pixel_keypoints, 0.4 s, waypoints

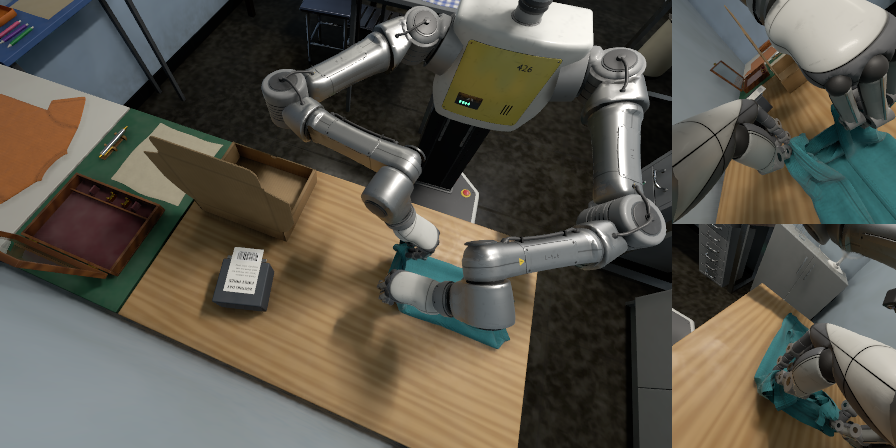R 186 52 761, -7 40 91, 93 37 -9, 0, tips 19 51 131, 26 62 136, 5 58 135, -11 54 131. L 139 157 711, -10 39 92, 92 38 -6, 0, tips 20 -55 129, 26 -64 137, 7 -59 135, -11 -54 132. Base. Camera 812, 1 -43 -90

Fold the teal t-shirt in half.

R591501497570527498578532498t504534478i493471486m500488493r500499500 L576582497t503471482i494531485m499513493r500500500 B500500500
